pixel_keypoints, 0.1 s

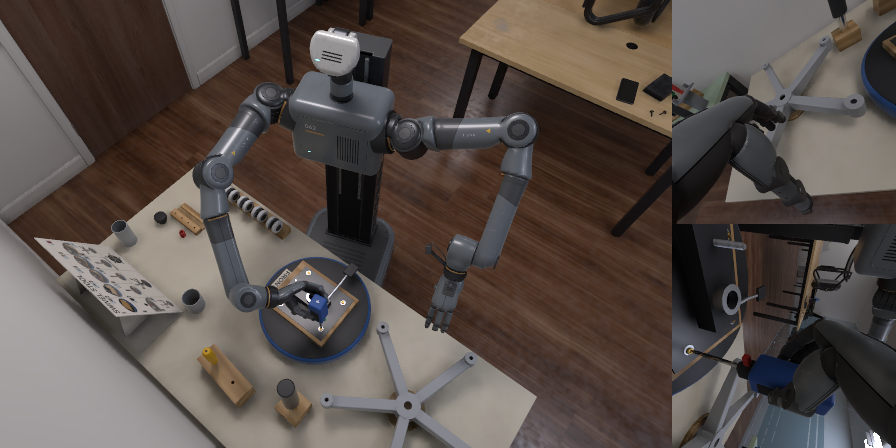R -59 248 1363, 75 63 21, 49 -74 46, 35, tips 15 19 123, 26 71 124, 6 72 124, -15 72 121. L 301 253 1394, 1 53 85, 33 -80 50, 96, tips 17 13 122, 29 -106 123, 6 -107 125, -18 -107 121. Base. Camera 1516, -1 -54 -84

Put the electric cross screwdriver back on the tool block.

R448587498475632501483615496t509551475i498471489m500484495r500494499 L605599500
